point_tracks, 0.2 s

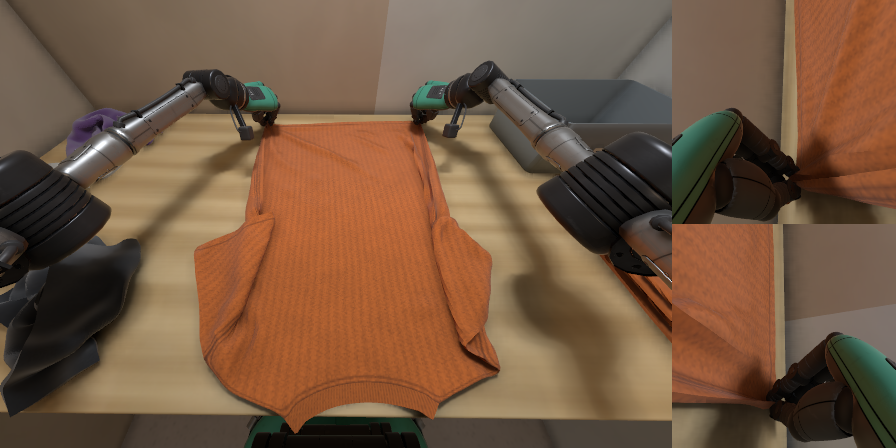R 246 -304 655, 20 6 98, -85 -49 20, 0, tips 14 43 124, 22 52 126, 5 44 124, -13 47 121, -27 49 109. L -198 -294 643, -23 6 97, -83 52 -23, 0, tips 15 -38 125, 22 -53 126, 4 -48 126, -13 -47 122, -27 -49 110. Base. Head 0 34. Camera 346, 0 -62 -78
0: (427.8, 93.3, 0.537)
1: (422.4, 120.2, 0.653)
2: (416.1, 117.5, 0.657)
3: (0.014, 0.043, 0.124)
4: (0.022, 0.052, 0.126)
5: (0.005, 0.044, 0.124)
6: (-0.013, 0.047, 0.121)
7: (-0.027, 0.049, 0.109)
10: (262.5, 94.4, 0.526)
11: (262.9, 121.9, 0.641)
12: (269.2, 119.0, 0.645)
13: (0.015, -0.038, 0.125)
14: (0.022, -0.053, 0.126)
15: (0.004, -0.048, 0.126)
16: (-0.013, -0.047, 0.122)
17: (-0.027, -0.049, 0.110)
base: (0.000, 0.000, 0.000)
head: (-0.001, 0.601)

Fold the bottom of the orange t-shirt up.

0: (427.9, 92.6, 0.537)
1: (422.5, 119.7, 0.652)
2: (416.2, 117.0, 0.656)
3: (0.021, 0.083, 0.098)
4: (0.018, 0.025, 0.112)
5: (0.005, 0.036, 0.118)
6: (-0.013, 0.046, 0.121)
7: (-0.028, 0.049, 0.109)
10: (262.4, 94.5, 0.527)
11: (262.8, 121.9, 0.641)
12: (269.1, 119.0, 0.645)
13: (0.021, -0.083, 0.098)
14: (0.018, -0.023, 0.111)
15: (0.005, -0.034, 0.117)
